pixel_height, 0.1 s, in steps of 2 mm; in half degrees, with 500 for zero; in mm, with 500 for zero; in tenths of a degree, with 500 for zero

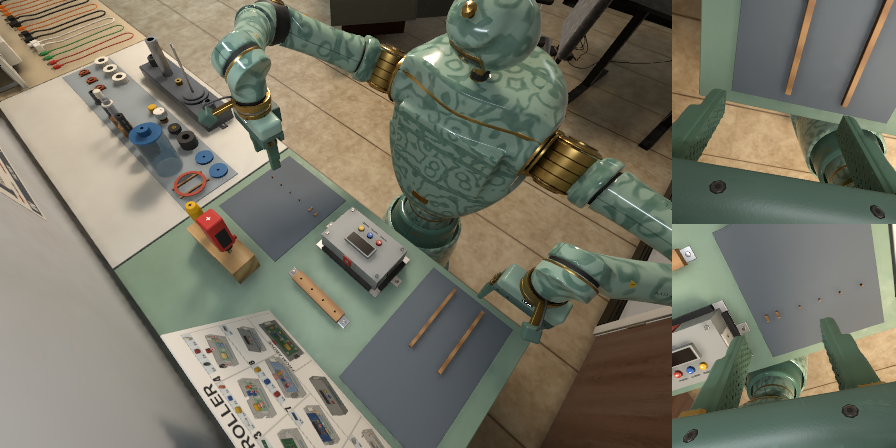R -150 495 468, 0 100 0, -62 0 78, 58. L 352 630 165, 0 100 0, -72 1 70, 90. Base. Camera 1616, 0 86 51, 100 0 0

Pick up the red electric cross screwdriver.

R266154560500500500500 L504309493 B501500503
